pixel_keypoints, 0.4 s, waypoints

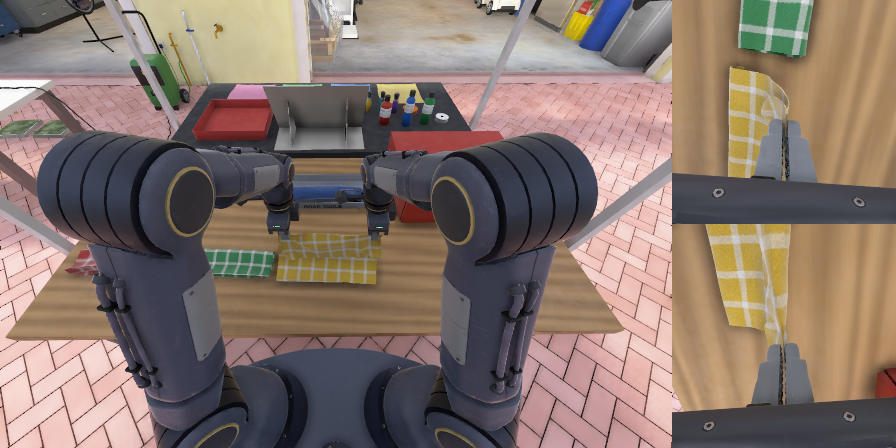R 105 30 682, 5 62 78, 1 -78 62, 3. L -140 28 684, -5 62 78, 1 -78 62, 3. Base. Head 0 52. Camera 692, 0 -62 -78

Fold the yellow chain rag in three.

R538469553535519543534506549 L446468553452505549450518543
